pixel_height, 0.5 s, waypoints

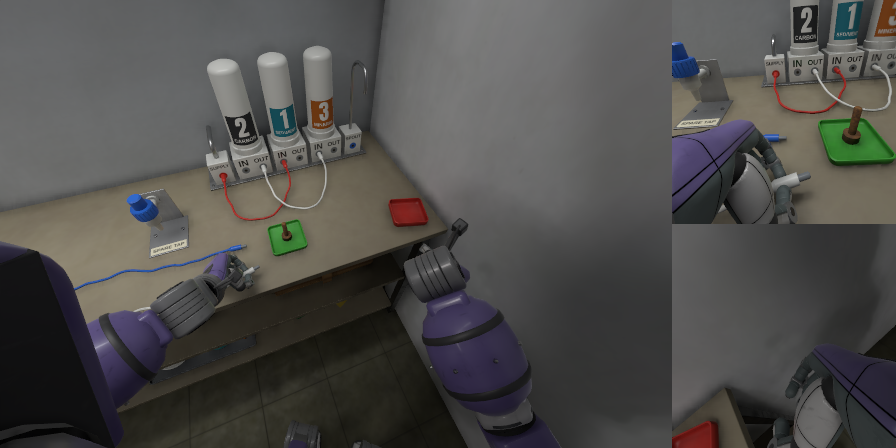R 229 508 301, -5 61 79, 79 51 -34, 15, tips 17 26 107, 17 68 108, 6 43 74, -10 40 66. L -211 565 284, 40 88 25, 58 -3 -81, 1, tips 17 -35 106, 19 -57 108, 6 -45 61, -10 -43 55. Base. Head 14 52. Camera 589, 0 79 61, 100 0 0

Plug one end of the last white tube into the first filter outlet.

R434256080500500500501t500500500i500500500m500500500r500500500 L245263061496458496499t503484491i503516490m500499500r500499500 E500499
